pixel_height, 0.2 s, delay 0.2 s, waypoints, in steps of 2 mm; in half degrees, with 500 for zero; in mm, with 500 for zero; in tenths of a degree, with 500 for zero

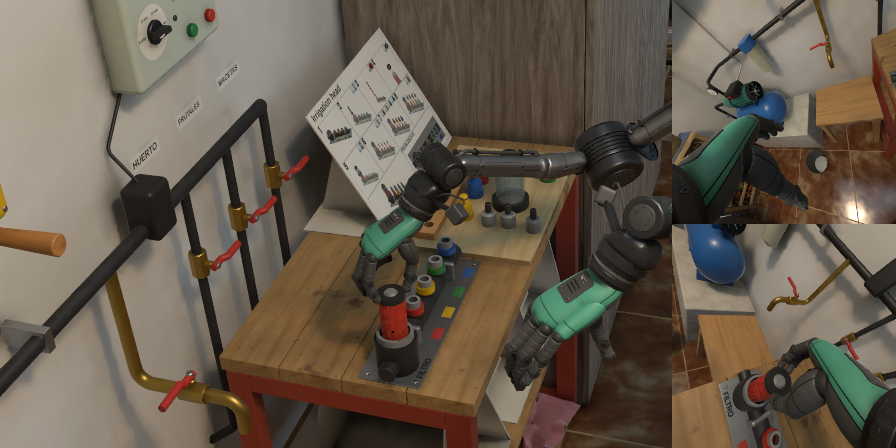R -30 1052 1429, -2 100 -1, -95 -2 -31, 38, tips 15 20 124, 24 73 125, 6 73 125, -10 43 56, -22 42 51. L 178 895 1040, 0 100 0, 99 0 15, 96, tips 15 12 123, 21 -106 124, 4 -106 125, -13 -107 122, -28 -104 102. Base. Camera 1970, -6 54 84, 99 11 0

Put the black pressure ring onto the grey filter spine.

R389288460500500500485t501500500i500499500m500499500r500500501l500500500 L560359537 B500500500
